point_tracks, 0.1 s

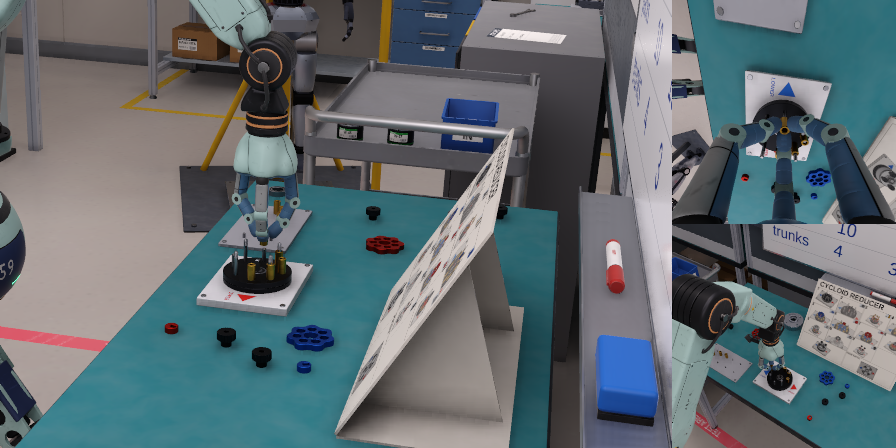R -106 8 1641, -5 94 35, 83 23 -50, 7, tips 0 -11 146, 11 6 146, -9 5 146. Base. Camera 656, 5 -94 -34
0: (265.2, 150.2, 1.599)
1: (255.6, 226.6, 1.648)
2: (270.4, 230.9, 1.634)
3: (0.000, -0.011, 0.146)
4: (0.011, 0.006, 0.146)
5: (-0.009, 0.005, 0.146)
base: (0.000, 0.000, 0.000)

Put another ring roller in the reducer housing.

0: (266.2, 151.7, 1.600)
1: (258.4, 228.6, 1.646)
2: (269.3, 231.8, 1.636)
3: (0.000, -0.003, 0.142)
4: (0.003, 0.001, 0.141)
5: (0.000, 0.000, 0.141)
